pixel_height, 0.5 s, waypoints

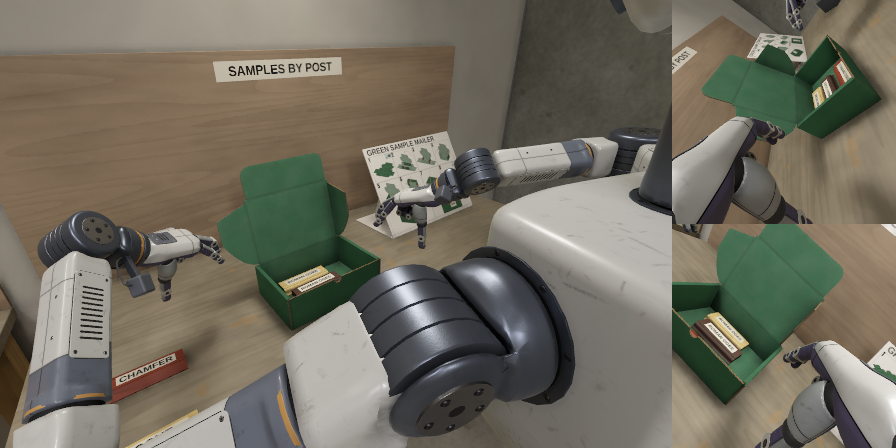R 134 359 697, -20 97 14, -77 -25 59, 96, tips 15 -12 123, 23 106 124, 6 107 125, -10 40 66, -21 39 60. L -298 358 546, -9 91 40, -65 26 -72, 96, tips 15 12 123, 23 -106 124, 6 -106 126, -10 -40 66, -21 -39 60. Base. Camera 508, -2 43 90, 100 5 0

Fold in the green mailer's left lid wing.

R344240140489508484500t500501500i500501499m499501500r500500500l500500500 L186270142511495502500i500500500r500500500l500500500 B500500500
